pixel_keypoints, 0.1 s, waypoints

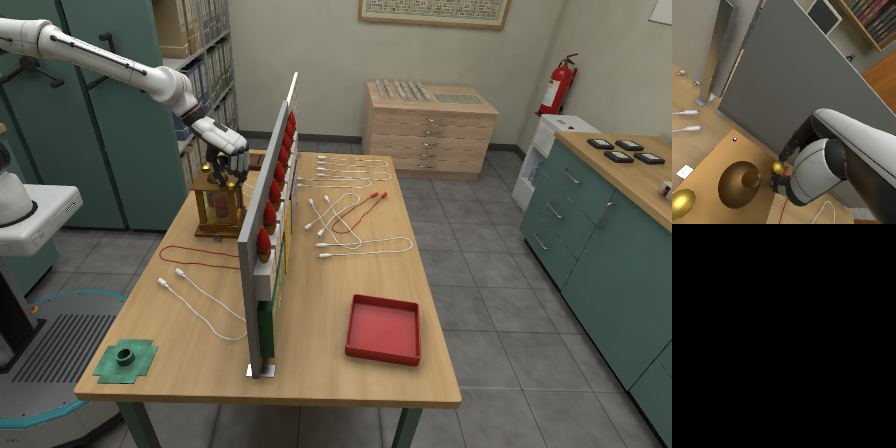R -306 -124 1128, -8 87 49, 100 6 5, 13, tips 20 42 176, 22 90 179, 9 63 99, -14 59 88, -30 57 80. Base. Camera 753, 6 -82 -57

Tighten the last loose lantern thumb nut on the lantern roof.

R391375500391434500400436500t482505500i517495500m500500498r500500500l500500500 B500501500
